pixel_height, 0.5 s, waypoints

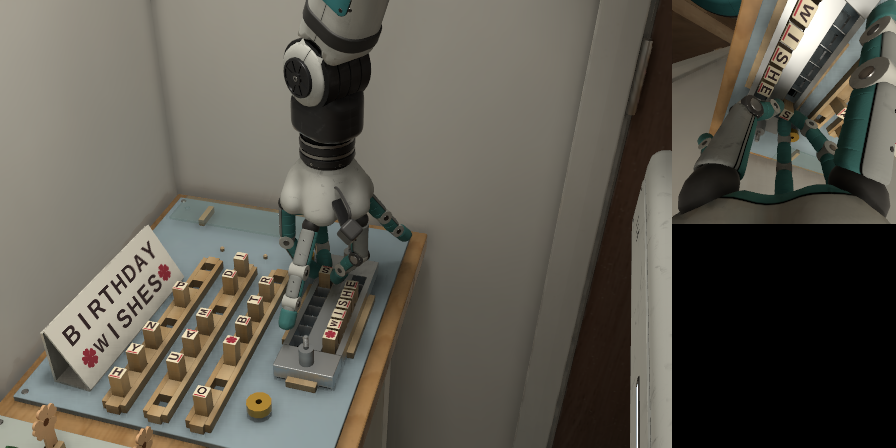R -10 555 717, 0 100 0, -76 0 65, 12, tips 0 -13 147, 107 -35 134, 9 13 147, -8 11 147, -105 -34 136. Base. Camera 597, 0 57 82, 100 0 0

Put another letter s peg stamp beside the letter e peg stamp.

R327266042500500500503t500499500i498501502m501500500r499500500l499499499 B500500500
